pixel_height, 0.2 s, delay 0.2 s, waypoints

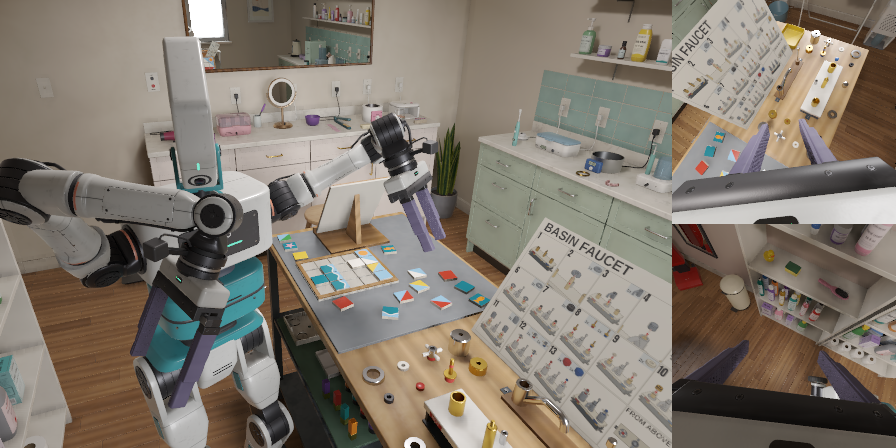R -265 514 520, -37 87 -34, -68 0 73, 128. L 219 481 886, 42 87 -26, -53 0 -85, 55. Base. Camera 850, 0 45 89, 100 -1 0

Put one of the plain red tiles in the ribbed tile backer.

R157369337500499500500 L432238371500499500500 B501500512
